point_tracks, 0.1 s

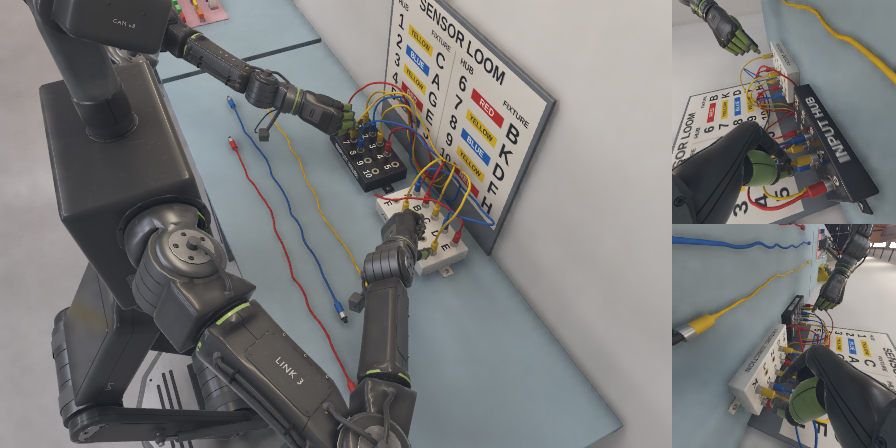R 166 38 987, 70 15 69, -42 -69 58, 12, tips 15 28 124, 15 66 125, 6 43 74, -10 41 66, -22 39 60. L 38 -236 1192, 71 -11 69, -60 -61 52, 0, tips 15 -41 126, 17 -55 126, 6 -45 63, -10 -43 56, -22 -41 51. Base. Camera 896, 0 -61 -79
0: (380.9, 234.4, 0.904)
1: (425.1, 248.7, 0.978)
2: (416.6, 237.0, 0.996)
3: (0.015, 0.028, 0.124)
4: (0.015, 0.066, 0.125)
5: (0.006, 0.043, 0.074)
6: (-0.010, 0.041, 0.066)
7: (-0.022, 0.039, 0.060)
10: (312.9, 120.4, 1.109)
11: (348.5, 119.7, 1.197)
12: (353.8, 124.0, 1.187)
13: (0.015, -0.041, 0.126)
14: (0.017, -0.055, 0.126)
15: (0.006, -0.045, 0.063)
16: (-0.010, -0.043, 0.056)
17: (-0.022, -0.041, 0.051)
base: (0.000, 0.000, 0.000)

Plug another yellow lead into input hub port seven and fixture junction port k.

0: (381.1, 234.2, 0.904)
1: (425.2, 248.7, 0.978)
2: (416.7, 236.9, 0.996)
7: (-0.021, 0.039, 0.060)
10: (313.1, 120.9, 1.112)
11: (348.4, 120.3, 1.200)
12: (353.6, 124.6, 1.190)
13: (0.017, -0.054, 0.121)
14: (0.019, -0.041, 0.121)
15: (0.006, -0.044, 0.066)
16: (-0.010, -0.042, 0.058)
17: (-0.021, -0.041, 0.051)
